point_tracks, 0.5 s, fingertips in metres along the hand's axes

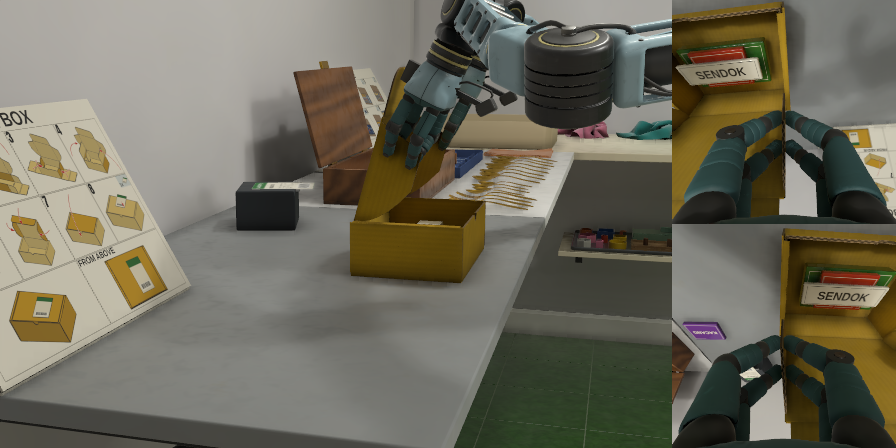R 163 -143 1525, -42 86 29, -23 21 -95, 0, tips 19 -9 129, 19 6 129, -19 8 129, -19 -7 129. L 96 -102 1318, -40 86 32, -38 16 -91, 0, tips 18 6 131, 19 -7 131, -19 -7 131, -19 7 131. Base. Camera 1139, -1 -98 -19
0: (466.5, 70.8, 1.490)
1: (434.2, 136.0, 1.535)
2: (432.6, 137.5, 1.516)
3 thumb: (0.019, -0.009, 0.129)
4 index: (0.019, 0.006, 0.129)
5 middle: (-0.019, 0.008, 0.129)
6 ring: (-0.019, -0.007, 0.129)
10: (438.8, 75.7, 1.279)
11: (399.7, 152.5, 1.309)
12: (404.0, 151.3, 1.327)
13 thumb: (0.018, 0.006, 0.131)
14 index: (0.019, -0.007, 0.131)
15 middle: (-0.019, -0.007, 0.131)
16 ring: (-0.019, 0.007, 0.131)
base: (0.000, 0.000, 0.000)

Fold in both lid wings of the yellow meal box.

0: (493.5, 95.6, 1.470)
1: (447.4, 151.4, 1.523)
2: (443.7, 152.0, 1.505)
3 thumb: (0.019, -0.003, 0.127)
4 index: (0.019, -0.001, 0.125)
5 middle: (-0.019, -0.002, 0.125)
6 ring: (-0.019, 0.000, 0.125)
10: (473.4, 103.7, 1.285)
11: (418.1, 169.4, 1.314)
12: (419.8, 166.7, 1.333)
13 thumb: (0.019, -0.003, 0.127)
14 index: (0.019, 0.007, 0.124)
15 middle: (-0.019, 0.007, 0.124)
16 ring: (-0.019, -0.006, 0.125)
